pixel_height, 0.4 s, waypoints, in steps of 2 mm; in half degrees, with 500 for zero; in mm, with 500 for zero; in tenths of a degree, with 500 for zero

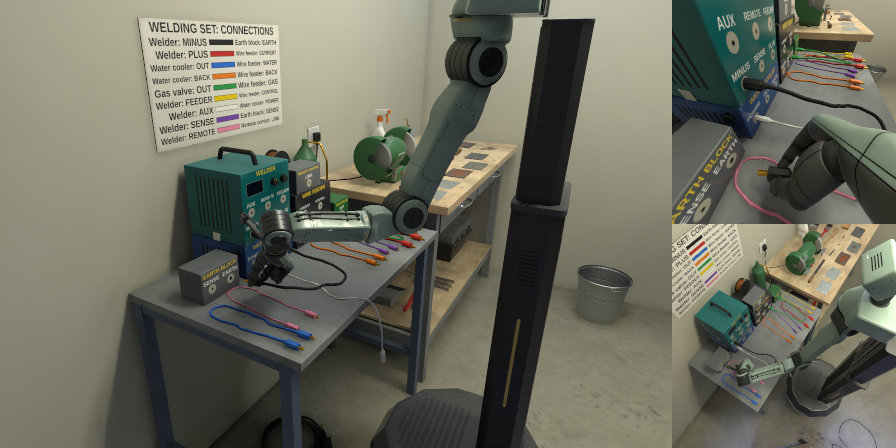R -220 619 1140, -56 82 8, 52 27 81, 7, tips 21 37 148, 21 72 150, 8 54 76, -13 52 67. Base. Camera 1480, 0 37 93, 100 0 0

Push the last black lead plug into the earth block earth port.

R246280423496520501493t505541482i508461480m500500500r500500500 B500500500
